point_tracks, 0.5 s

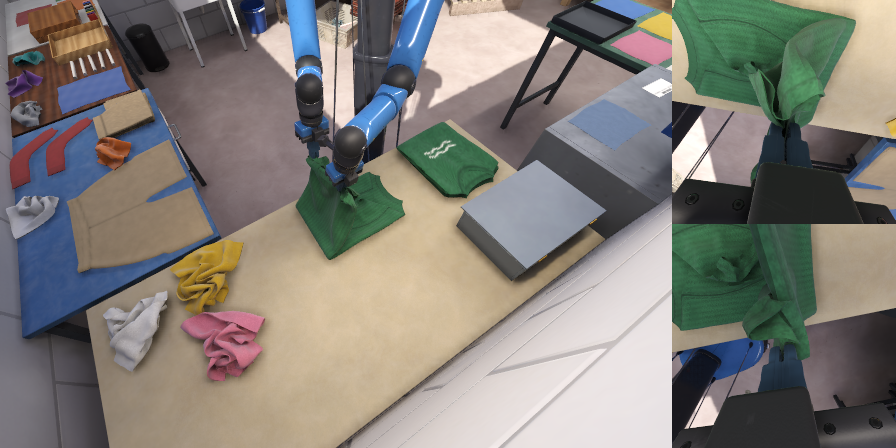R -73 -233 996, 0 60 80, -84 43 -33, 3. L 14 -120 919, -9 32 94, -84 48 -24, 6. Base. Camera 1792, -6 -52 -85
0: (310.6, 120.7, 0.900)
1: (315.8, 151.1, 1.000)
2: (309.9, 153.6, 0.993)
10: (344.3, 163.6, 0.806)
11: (336.1, 185.6, 0.916)
12: (343.4, 181.7, 0.922)
base: (0.000, 0.000, 0.000)

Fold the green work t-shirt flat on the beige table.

0: (322.8, 120.3, 0.922)
1: (326.3, 150.2, 1.022)
2: (319.9, 152.8, 1.013)
10: (356.0, 162.1, 0.829)
11: (345.8, 184.5, 0.937)
12: (353.1, 180.6, 0.944)
